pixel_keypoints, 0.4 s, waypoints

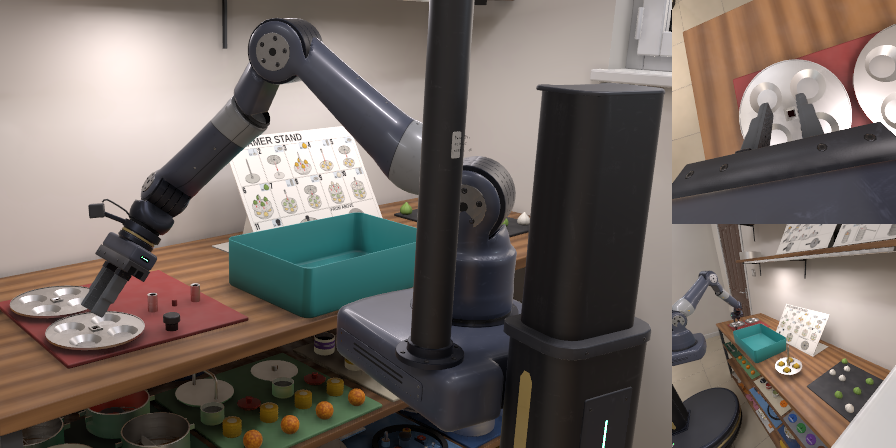R -404 136 1317, -50 85 -19, -64 -21 74, 31. Base. Camera 543, 3 -97 -26

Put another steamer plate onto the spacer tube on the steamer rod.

R300552508267649508255636507 B500500500
